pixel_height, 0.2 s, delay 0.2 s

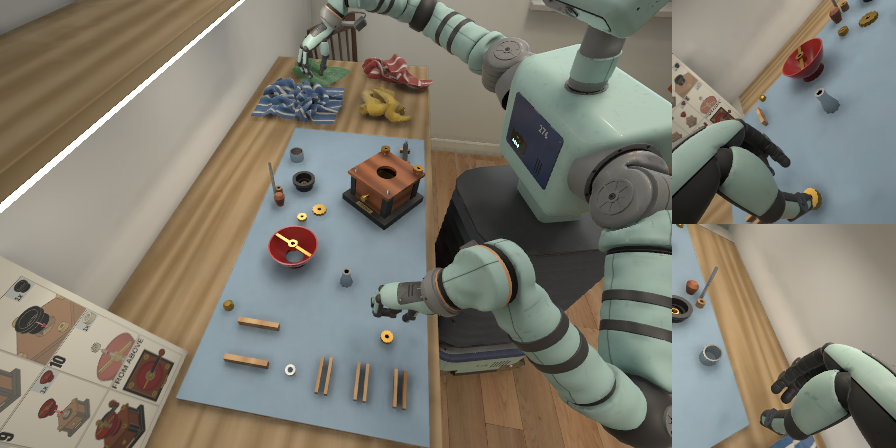R -54 391 873, 0 100 0, -94 0 -35, 17, tips 12 24 105, 18 54 105, 3 54 105. L 96 515 244, 0 100 1, 99 0 -17, 20, tips 13 -17 105, 13 -62 105, 5 -37 62. Camera 594, 0 76 66, 100 0 0

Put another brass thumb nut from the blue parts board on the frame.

R314072203500500500501t500500500i500500500m500500500 L388329051499497500499t500500500i500501500m500500500
